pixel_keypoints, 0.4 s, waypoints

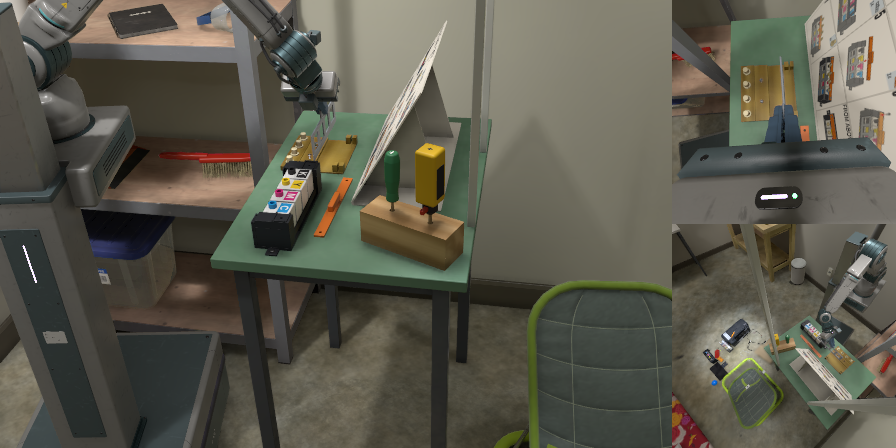R -31 -250 1645, 22 32 92, 97 4 -24, 2. Base. Camera 856, -6 -84 -54

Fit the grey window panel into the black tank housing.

R424320427438361432445362433 B500500500
